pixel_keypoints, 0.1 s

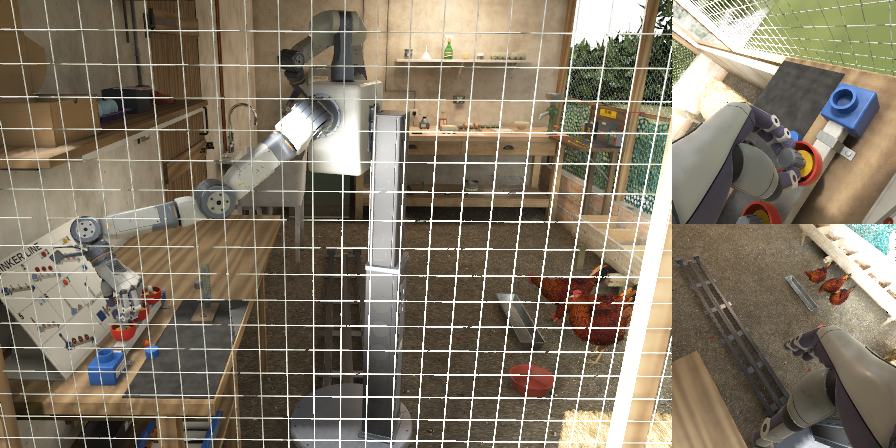R -142 -409 1982, -34 82 47, 81 1 58, 96, tips 15 -12 123, 21 106 124, 4 106 125, -13 107 122, -28 104 102. L -525 225 1305, -1 95 31, -89 -15 43, 21, tips 15 -29 124, 24 -64 125, 6 -64 125, -10 -40 64, -21 -39 58. Base. Camera 1571, 1 -95 -31

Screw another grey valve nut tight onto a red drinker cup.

R471290500 L281568500284634498289637502t501486496i499509497m500507497r500500497l501499497 B500500500
